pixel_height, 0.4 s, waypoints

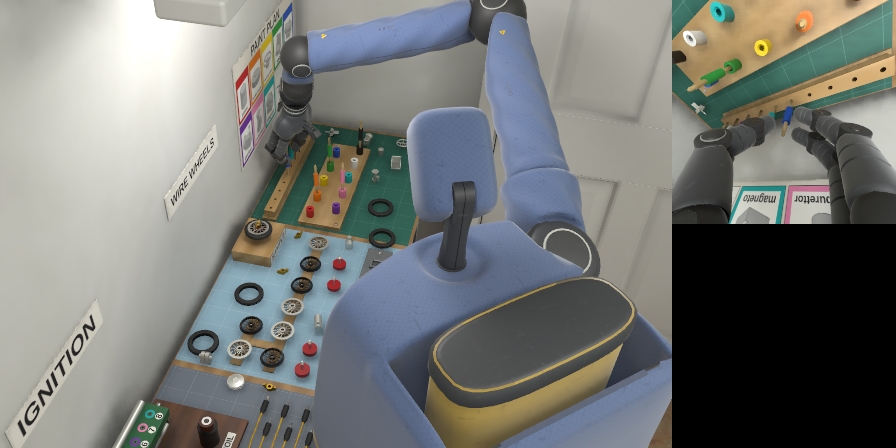R -111 1150 1592, -11 94 32, -70 16 -70, 22, tips 0 -23 177, 15 22 178, -15 21 178. Base. Camera 1249, 1 66 75, 100 -1 0

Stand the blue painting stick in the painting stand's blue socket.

R289156077500500501501t500500500i500500500m500500500 B500500500
